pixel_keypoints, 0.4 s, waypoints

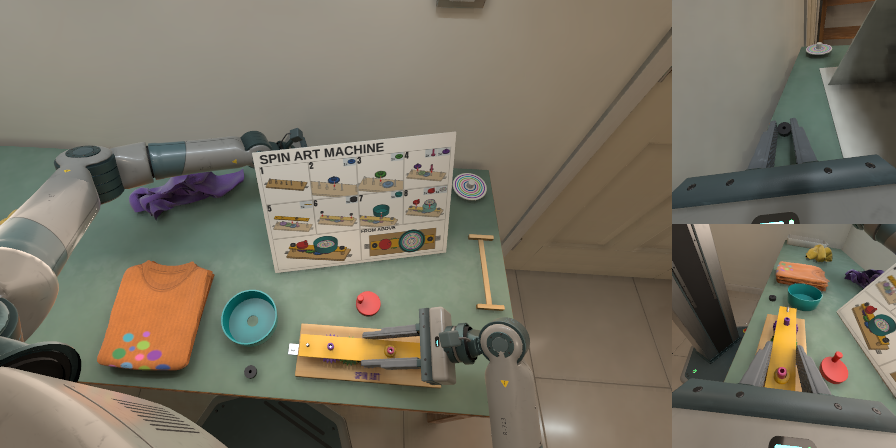R 68 255 753, -82 23 52, 8 -86 51, 43. L 17 -154 1034, 81 9 59, 27 83 -49, 24. Base. Camera 832, -2 -51 -86

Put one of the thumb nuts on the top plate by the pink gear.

R587680501532718496533655509 L469404500506420506504412494 B500500500
